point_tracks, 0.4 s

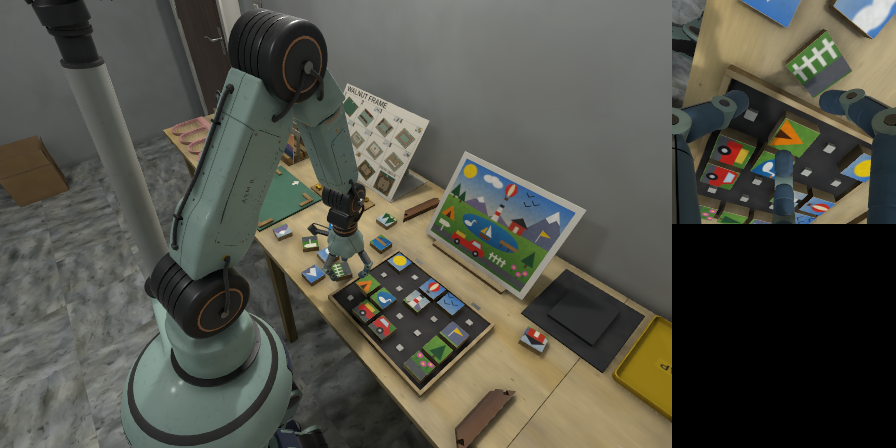R 28 120 934, 4 73 68, 81 -43 41, 66, tips 0 -41 146, 35 21 147, -36 20 146. Base. Camera 805, -4 -73 -69
0: (344.4, 236.4, 0.852)
1: (332.6, 275.8, 0.917)
2: (358.1, 260.2, 0.952)
3: (0.000, -0.041, 0.146)
4: (0.035, 0.021, 0.147)
5: (-0.036, 0.020, 0.146)
base: (0.000, 0.000, 0.000)

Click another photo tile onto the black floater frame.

0: (328.1, 216.5, 0.920)
1: (317.7, 254.0, 0.985)
2: (342.4, 240.6, 1.019)
4: (0.035, 0.021, 0.146)
5: (-0.036, 0.021, 0.146)
